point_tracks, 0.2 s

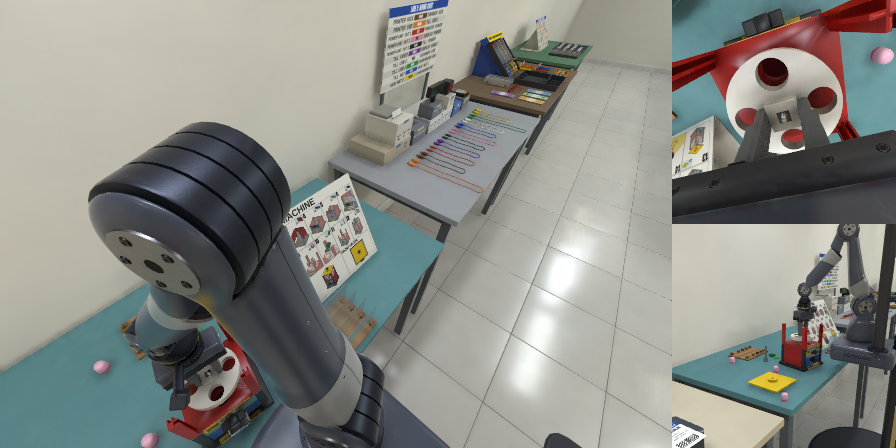R -271 317 575, 0 72 70, -80 42 -43, 31. Base. Camera 1560, 0 -72 -70
0: (185.0, 350.6, 0.491)
1: (218.8, 364.9, 0.586)
2: (194.6, 380.7, 0.564)
base: (0.000, 0.000, 0.000)

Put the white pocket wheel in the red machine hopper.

0: (186.2, 351.8, 0.495)
1: (217.4, 367.3, 0.587)
2: (198.0, 380.1, 0.570)
